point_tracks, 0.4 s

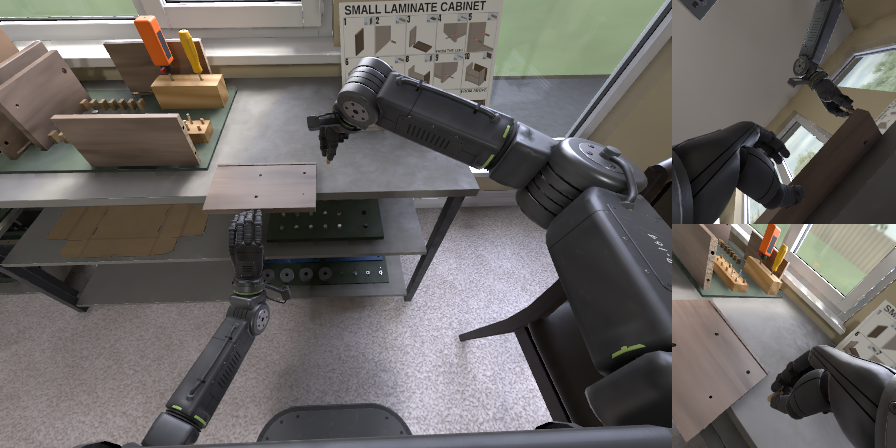R -15 -150 600, -10 63 77, -31 -75 58, 2, tips 13 31 105, 20 46 106, 5 46 105, -8 34 54, -18 33 48. L -167 -6 605, -4 -87 49, -13 49 86, 37, tips 12 -15 105, 18 -64 105, 3 -64 105, -10 -64 102, -23 -66 91. Base. Head -2 52. Camera 1221, 0 -61 -79
0: (333.3, 96.7, 0.508)
1: (329.6, 155.3, 0.594)
2: (326.6, 149.0, 0.607)
3: (0.013, 0.031, 0.105)
4: (0.020, 0.046, 0.106)
5: (0.005, 0.046, 0.105)
6: (-0.008, 0.034, 0.054)
7: (-0.018, 0.033, 0.048)
10: (250.8, 274.5, 0.546)
11: (257.9, 226.8, 0.629)
12: (255.1, 213.4, 0.580)
13: (0.012, -0.015, 0.105)
14: (0.018, -0.064, 0.105)
15: (0.003, -0.064, 0.105)
16: (-0.010, -0.064, 0.102)
17: (-0.023, -0.066, 0.091)
base: (0.000, 0.000, 0.000)
head: (-0.035, 0.907)

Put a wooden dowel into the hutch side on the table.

0: (295.1, 106.0, 0.546)
1: (302.1, 158.7, 0.635)
2: (299.4, 153.3, 0.647)
3: (0.013, 0.033, 0.104)
4: (0.020, 0.045, 0.105)
7: (-0.018, 0.033, 0.049)
10: (250.4, 274.6, 0.546)
11: (257.6, 226.8, 0.629)
12: (254.8, 213.6, 0.580)
13: (0.012, -0.014, 0.105)
14: (0.017, -0.064, 0.105)
head: (-0.037, 0.907)
